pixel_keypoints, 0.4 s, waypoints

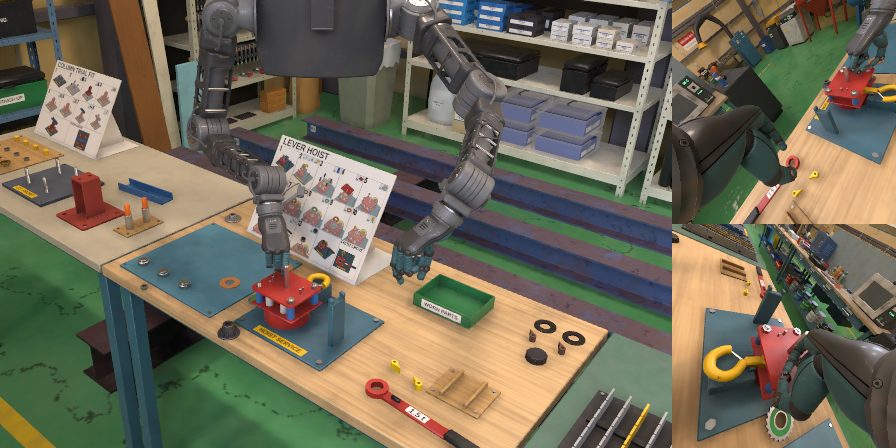R -130 115 1628, 1 88 48, 18 47 -86, 5, tips 18 33 106, 19 60 108, 6 45 62, -10 43 55. L 153 106 1385, -2 88 47, 93 -16 34, 17, tips 15 -25 125, 15 -70 125, 6 -43 74, -10 -40 66. Base. Camera 947, 2 -89 -46

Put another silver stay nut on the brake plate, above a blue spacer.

R442504501446567498444572501t500506497i500492496m500500500r500500500 L578499500581574500565579500t500500500i500501500m500500500r500500500 B500500500
